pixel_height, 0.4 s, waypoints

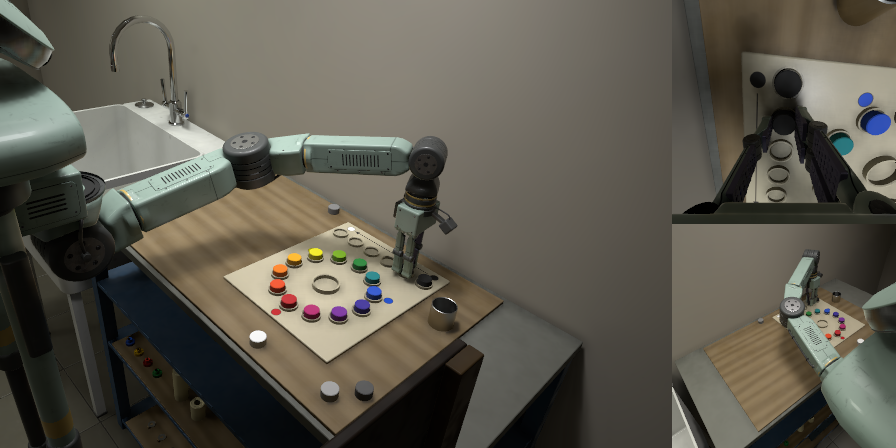R 211 633 928, 0 100 0, -65 0 -76, 28. Base. Camera 678, 5 51 86, 100 -9 0

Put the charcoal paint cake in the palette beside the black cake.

R407263043500500500515 B500500500
